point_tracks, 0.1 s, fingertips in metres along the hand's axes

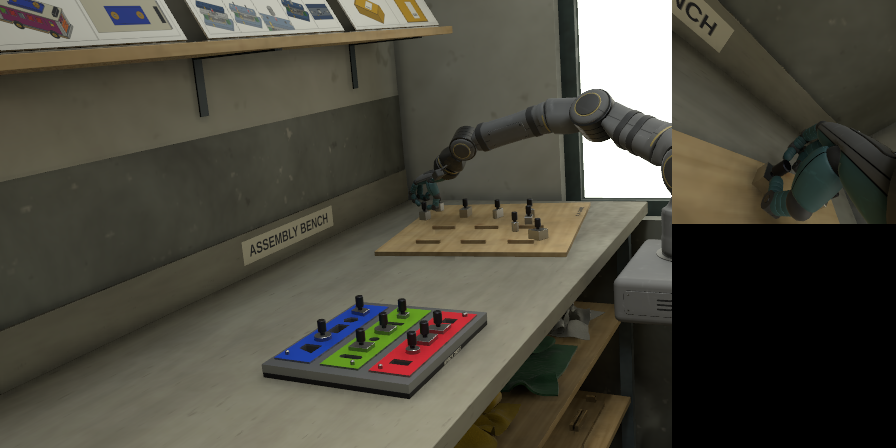R 218 -38 1964, -1 94 35, -64 -28 72, 13, tips 14 21 90, 15 58 91, 6 37 62. Base. Camera 433, -10 -97 -21
0: (426.0, 161.0, 1.921)
1: (428.1, 209.5, 1.952)
2: (418.5, 205.9, 1.976)
3 thumb: (0.014, 0.021, 0.090)
4 index: (0.015, 0.058, 0.091)
5 middle: (0.006, 0.037, 0.062)
base: (0.000, 0.000, 0.000)

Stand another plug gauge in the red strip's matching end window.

0: (425.7, 161.2, 1.921)
1: (427.7, 209.6, 1.952)
2: (418.4, 206.2, 1.975)
3 thumb: (0.014, 0.024, 0.090)
4 index: (0.015, 0.055, 0.091)
